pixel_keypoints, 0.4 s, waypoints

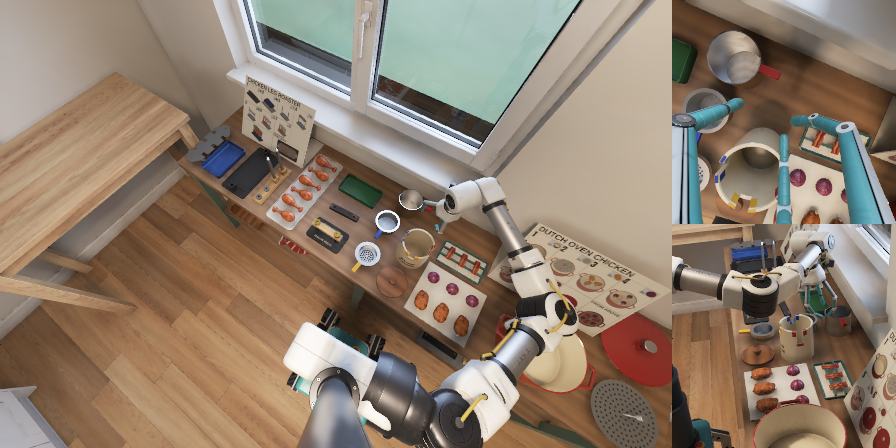R 400 -12 1076, 11 23 97, 74 63 -23, 59, tips 0 -72 200, 15 9 200, -16 9 199. Camera 1143, -1 -43 -90

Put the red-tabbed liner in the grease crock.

R603459575589469565604481567t500500500i500500500m500500501
